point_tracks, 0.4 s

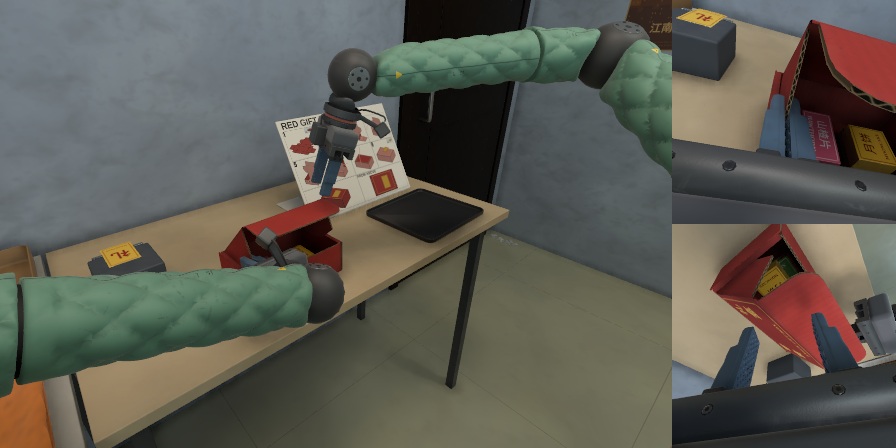R -29 -81 741, -28 86 42, 31 49 -81, 52. L -166 72 708, -65 -15 75, 74 -33 58, 2. Base. Camera 485, -2 -89 -46
0: (337.6, 123.5, 0.691)
1: (315.7, 175.3, 0.771)
2: (325.7, 189.9, 0.712)
10: (282.1, 276.8, 0.618)
11: (252.9, 258.6, 0.714)
12: (242.7, 263.0, 0.701)
base: (0.000, 0.000, 0.000)

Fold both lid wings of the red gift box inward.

0: (284.5, 137.2, 0.693)
1: (278.1, 194.9, 0.775)
2: (307.9, 204.3, 0.686)
10: (281.5, 277.0, 0.618)
11: (252.0, 259.3, 0.714)
12: (242.6, 263.4, 0.702)
